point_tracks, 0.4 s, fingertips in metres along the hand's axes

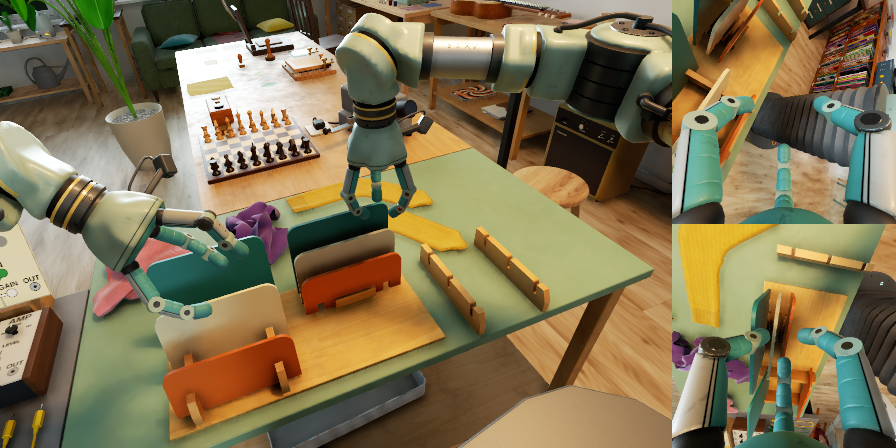R 69 -31 648, 10 77 63, -2 63 -77, 37, tips 0 -27 146, 23 13 147, -23 13 146. L -146 59 485, 79 48 37, 61 -62 -49, 76, tips 0 46 147, 40 -23 147, -40 -23 147. Base. Camera 574, -8 -79 -61
0: (374.7, 137.7, 0.572)
1: (375.9, 193.9, 0.670)
2: (378.2, 214.7, 0.626)
3 thumb: (0.000, -0.027, 0.146)
4 index: (0.023, 0.013, 0.147)
5 middle: (-0.023, 0.013, 0.146)
10: (120.0, 224.0, 0.441)
11: (235.8, 248.0, 0.462)
12: (199.6, 291.9, 0.509)
13 thumb: (0.000, 0.046, 0.147)
14 index: (0.040, -0.023, 0.147)
15 middle: (-0.040, -0.023, 0.147)
base: (0.000, 0.000, 0.000)

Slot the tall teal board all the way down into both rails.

0: (332.6, 136.5, 0.595)
1: (333.2, 192.7, 0.691)
2: (343.7, 210.6, 0.647)
5 middle: (-0.022, 0.013, 0.146)
10: (119.7, 224.1, 0.441)
11: (235.7, 248.0, 0.462)
12: (199.4, 292.1, 0.509)
